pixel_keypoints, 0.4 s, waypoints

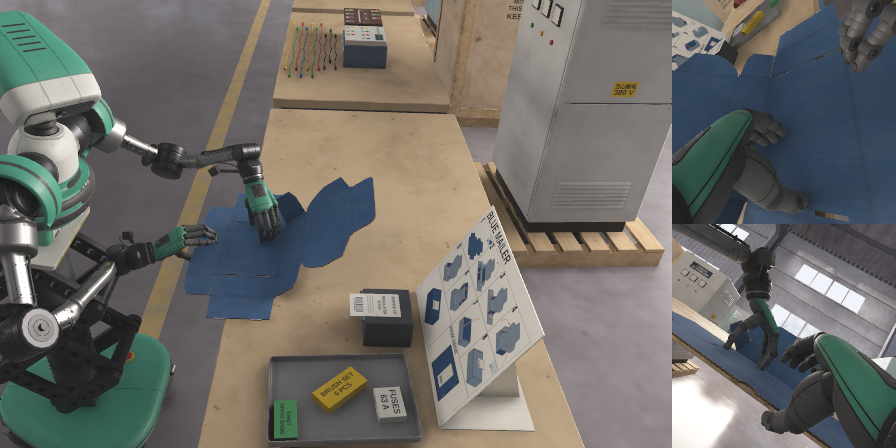R -353 62 1639, 75 31 58, 55 -78 -30, 68, tips 15 5 124, 21 89 126, 4 88 125, -12 89 122, -27 90 109. L -221 17 1726, -2 83 56, -45 -51 73, 78, tips 15 1 124, 21 -93 125, 4 -91 125, -13 -94 121, -27 -94 108. Base. Camera 1012, 4 -82 -56

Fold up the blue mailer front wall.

R330513500364549500378516501t499500500i500499500m500501500r500500500l500500500 L420463508416502509428530506t501496501i500500500m501492502r500500500l500499500 B500500500
